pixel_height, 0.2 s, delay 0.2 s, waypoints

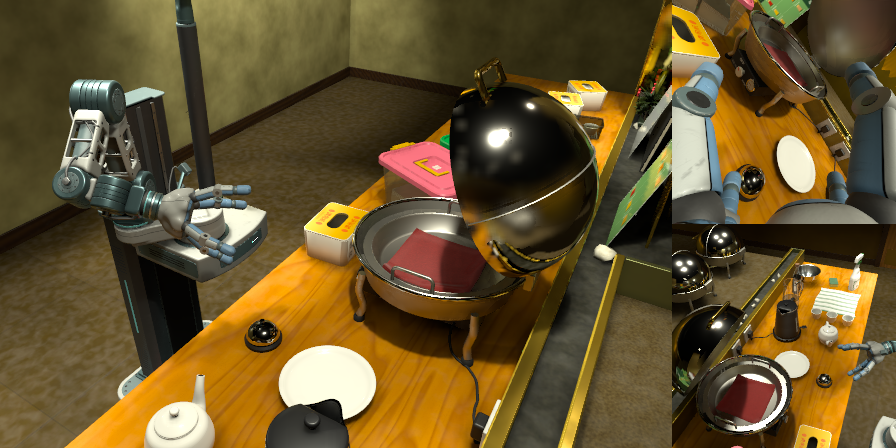R -215 640 1000, 96 29 1, 1 -1 -100, 160, tips 0 -93 158, 93 0 158, 0 93 158, -93 0 158. Camera 886, 1 53 85, 100 -1 0

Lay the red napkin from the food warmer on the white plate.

R238219263500500500483t500512500i488500500m500488500r512500500
